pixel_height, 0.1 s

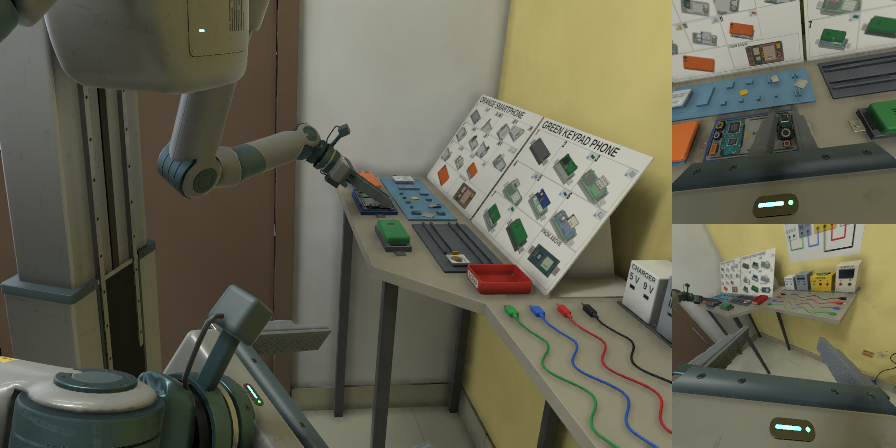R 36 305 439, 60 34 72, 63 36 -69, 128. L 143 436 1465, 82 56 10, 12 0 -99, 27. Base. Camera 470, 1 33 94, 100 -4 0

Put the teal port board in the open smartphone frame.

R361393165 L387191055500506501506 B500500500
